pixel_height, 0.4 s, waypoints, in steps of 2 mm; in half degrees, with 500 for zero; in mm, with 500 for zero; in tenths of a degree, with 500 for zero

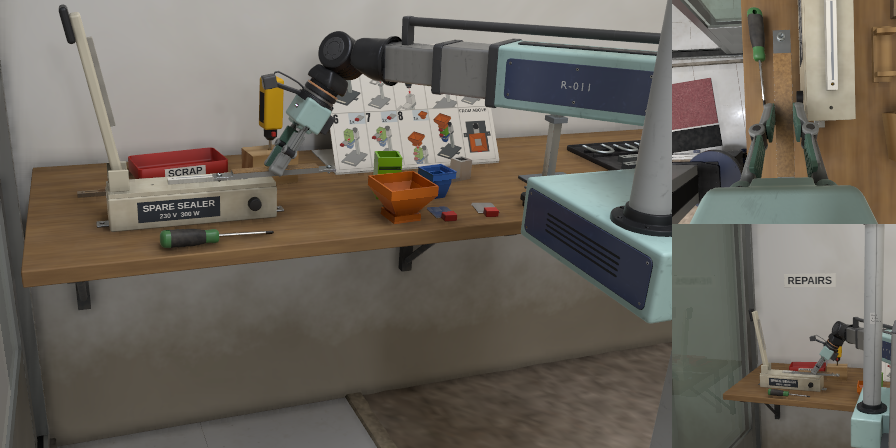R -96 415 1319, -51 84 -17, -32 0 95, 23. Base. Camera 1296, 1 37 93, 100 -3 0

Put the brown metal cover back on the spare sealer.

R220155442500500500494 B500500500
